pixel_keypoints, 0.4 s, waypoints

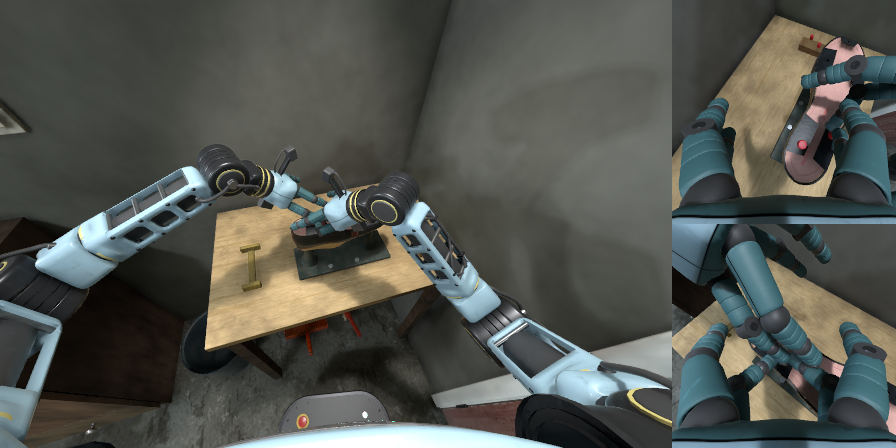R -41 -20 536, -61 9 79, 59 -61 53, 112, tips 19 -66 131, 19 66 131, -19 12 130, -19 -13 130. L -72 -64 562, 53 11 84, 66 56 -50, 112, tips 19 66 131, 19 -66 131, -19 -66 131, -19 66 131. Base. Head -5 49. Camera 598, 0 -66 -75

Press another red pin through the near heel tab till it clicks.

R515478511465513513497467505t500500501i500500500m500495498r500505499 L435448529t500500500i500500500m500499500r500500500
